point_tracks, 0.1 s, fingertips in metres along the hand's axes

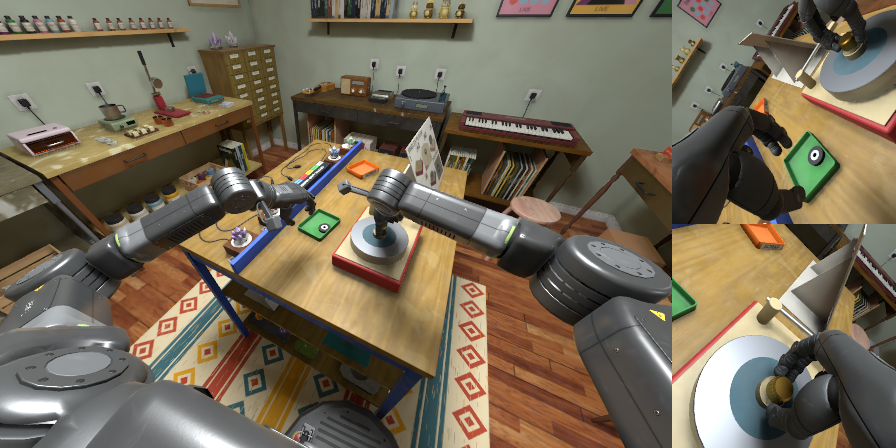R 129 11 647, -1 73 68, 37 -63 68, 30, tips 14 24 124, 24 70 125, 7 70 125, -10 41 61, -21 39 56. L -101 -23 637, 6 49 87, -75 59 -28, 44, tips 15 -17 124, 24 -77 125, 6 -76 125, -10 -40 66, -21 -39 60. Base. Camera 578, 0 -73 -68
0: (386.4, 192.4, 0.566)
1: (377.5, 232.5, 0.630)
2: (381.6, 221.3, 0.664)
3 thumb: (0.014, 0.024, 0.124)
4 index: (0.024, 0.070, 0.125)
5 middle: (0.007, 0.070, 0.125)
6 ring: (-0.010, 0.041, 0.061)
7 little: (-0.021, 0.039, 0.056)
10: (289.4, 188.6, 0.532)
11: (290.4, 221.6, 0.628)
12: (308.4, 208.4, 0.646)
13 thumb: (0.015, -0.017, 0.124)
14 index: (0.024, -0.077, 0.125)
15 middle: (0.006, -0.076, 0.125)
16 ring: (-0.010, -0.040, 0.066)
17 little: (-0.021, -0.039, 0.060)
base: (0.000, 0.000, 0.000)

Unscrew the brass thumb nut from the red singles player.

0: (385.9, 191.9, 0.566)
1: (372.9, 230.0, 0.636)
2: (385.4, 222.8, 0.659)
3 thumb: (0.014, 0.025, 0.124)
6 ring: (-0.010, 0.040, 0.065)
7 little: (-0.021, 0.039, 0.059)
10: (289.3, 188.6, 0.533)
11: (290.2, 221.6, 0.628)
12: (308.3, 208.4, 0.646)
14 index: (0.024, -0.076, 0.125)
